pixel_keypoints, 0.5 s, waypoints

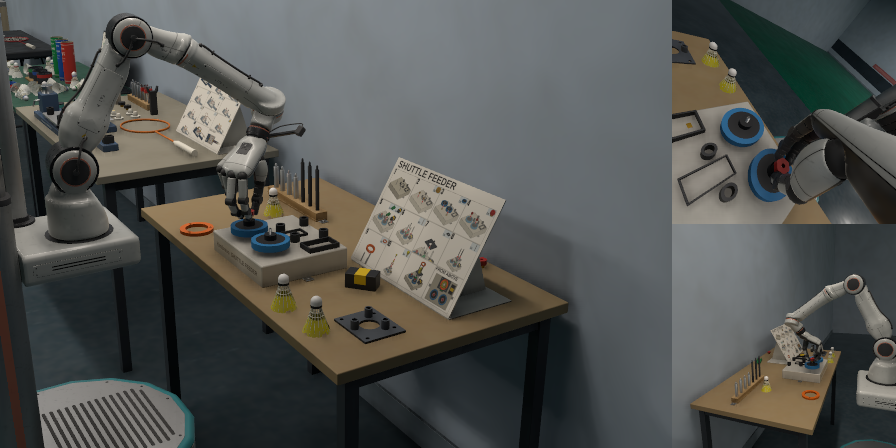R -231 -36 2258, 1 94 34, -52 30 -80, 21, tips 22 46 176, 33 87 177, 8 89 177, -14 61 79, -31 59 72. Base. Camera 875, 0 -94 -35

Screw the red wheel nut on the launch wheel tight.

R411415500418479493408479507t501516495i499494499m501493498r500500500l501500500 B500500500
